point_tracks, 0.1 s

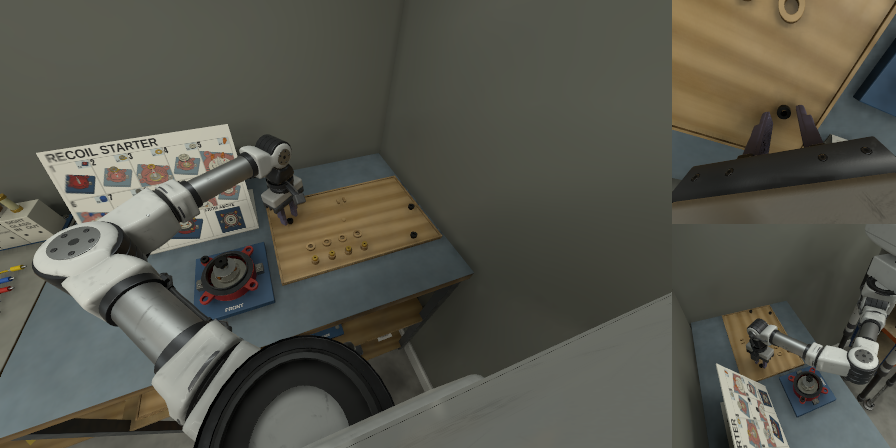R -142 -22 720, 1 64 76, -59 62 -52, 34. Base. Camera 574, 0 -65 -76
0: (280.8, 185.2, 0.628)
1: (294.1, 210.3, 0.734)
2: (281.8, 221.1, 0.706)
base: (0.000, 0.000, 0.000)

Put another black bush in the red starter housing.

0: (281.2, 187.4, 0.634)
1: (294.4, 212.0, 0.740)
2: (282.2, 222.7, 0.712)
